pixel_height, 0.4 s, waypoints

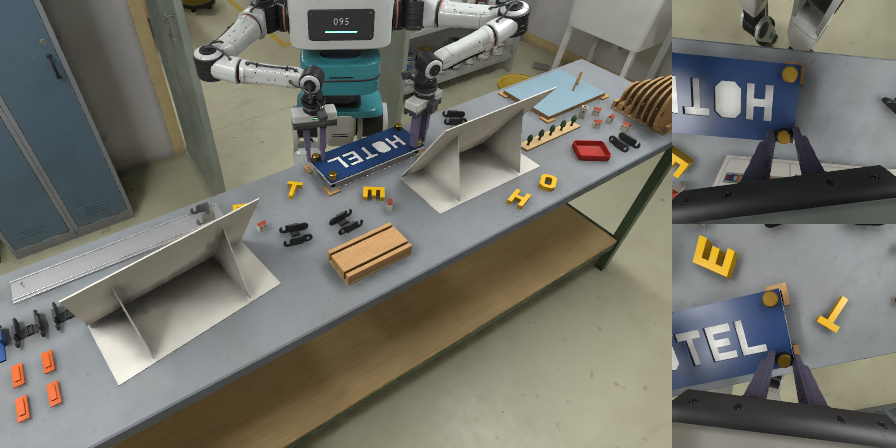R -69 885 1169, 0 100 0, -98 0 -19, 33. L 262 885 1249, 0 100 0, 70 0 71, 33. Base. Camera 940, 0 71 70, 100 1 0

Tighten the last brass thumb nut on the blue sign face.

R315155054500434500479 L417139055500435500479 B500500500
